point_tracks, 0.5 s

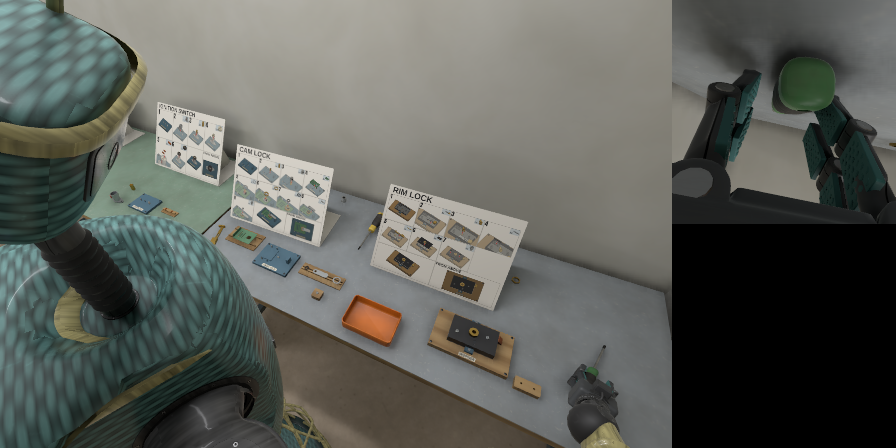R 664 412 886, 60 -2 80, -71 -48 51, 50. Base. Camera 976, -3 -71 -71
0: (591.1, 401.9, 0.790)
1: (605.7, 391.5, 0.868)
2: (576.4, 372.1, 0.904)
base: (0.000, 0.000, 0.000)

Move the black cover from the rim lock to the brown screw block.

0: (601.2, 390.2, 0.751)
1: (612.4, 381.1, 0.833)
2: (585.9, 362.5, 0.864)
